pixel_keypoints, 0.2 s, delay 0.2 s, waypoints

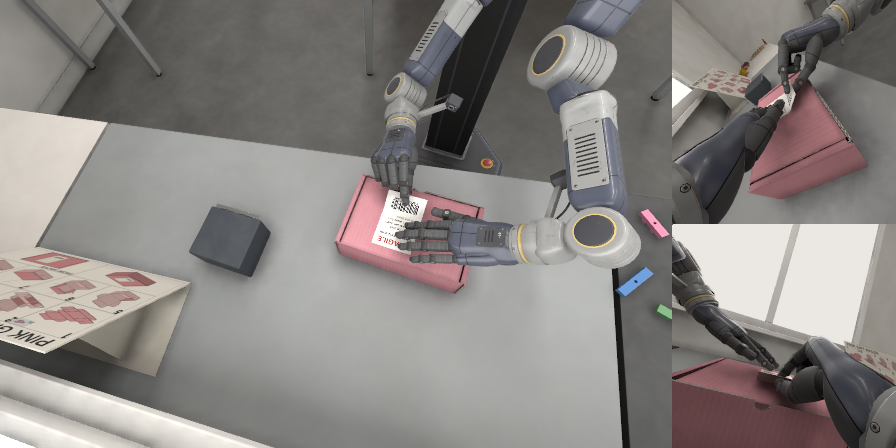R 134 -49 636, 13 97 19, -46 22 -86, 0, tips 15 42 124, 17 52 125, 6 45 63, -10 43 56, -22 41 51. L 221 46 623, -6 35 93, 96 28 -4, 28, tips 56 -104 74, 26 -141 100, 4 -153 102, -18 -145 97, -39 -123 85. Base. Camera 682, -11 -38 -92

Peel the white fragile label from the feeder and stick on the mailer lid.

R563366498570459502567462494t503509497i502490495m500500500r500500500l501499501 L629505555615542545590530545t500500500i500498497m500500500r500500500l500500501 B500500500
